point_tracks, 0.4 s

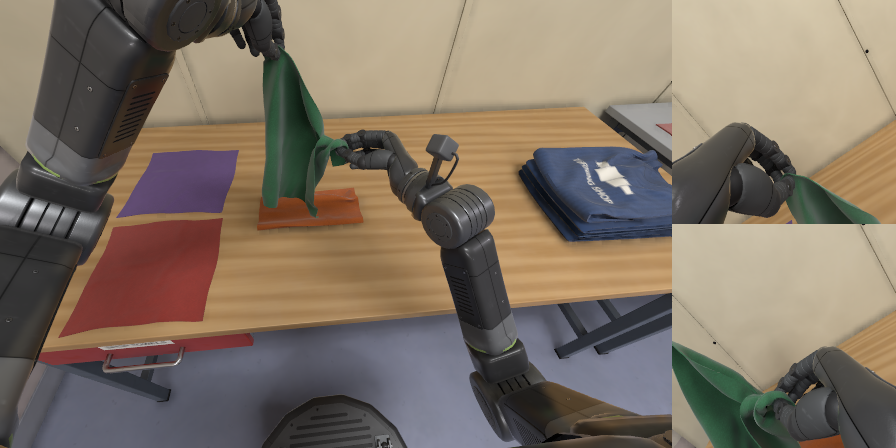R 10 -126 496, -93 -12 36, 30 -80 51, 0, tips 16 47 121, 21 60 125, 4 57 124, -13 54 122, -28 56 109. L -85 -237 391, 11 16 98, -1 99 -16, 0, tips 16 -46 122, 22 -57 125, 4 -55 124, -13 -51 122, -28 -53 110. Base. Head -6 49. Camera 1389, 0 -63 -77
0: (411.4, 152.3, 0.454)
1: (339.1, 154.2, 0.491)
2: (342.5, 146.5, 0.502)
3: (0.016, 0.047, 0.121)
4: (0.021, 0.060, 0.125)
5: (0.004, 0.057, 0.124)
6: (-0.013, 0.054, 0.122)
7: (-0.028, 0.056, 0.109)
10: (232.2, -45.3, 0.273)
11: (272.3, 56.3, 0.389)
12: (273.0, 43.3, 0.393)
13: (0.016, -0.046, 0.122)
14: (0.022, -0.057, 0.125)
15: (0.004, -0.055, 0.124)
16: (-0.013, -0.051, 0.122)
17: (-0.028, -0.053, 0.110)
base: (0.000, 0.000, 0.000)
head: (-0.100, 0.849)

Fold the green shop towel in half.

0: (405.0, 152.3, 0.450)
1: (334.0, 154.8, 0.494)
2: (338.1, 148.1, 0.505)
3: (0.018, 0.060, 0.115)
4: (0.020, 0.047, 0.121)
5: (0.004, 0.053, 0.122)
10: (247.2, -55.6, 0.273)
11: (277.5, 51.6, 0.389)
12: (279.2, 39.0, 0.393)
13: (0.017, -0.058, 0.116)
14: (0.020, -0.044, 0.120)
15: (0.005, -0.052, 0.123)
17: (-0.027, -0.054, 0.110)
